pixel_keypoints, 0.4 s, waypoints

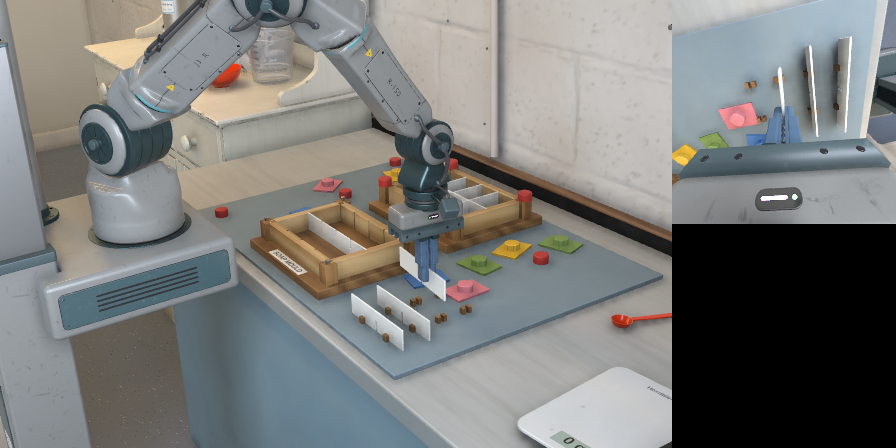R 146 78 1471, 6 92 40, -91 21 -35, 2. Base. Camera 742, -5 -92 -39

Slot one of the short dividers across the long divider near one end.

R554435538562534534551535540 B500500500
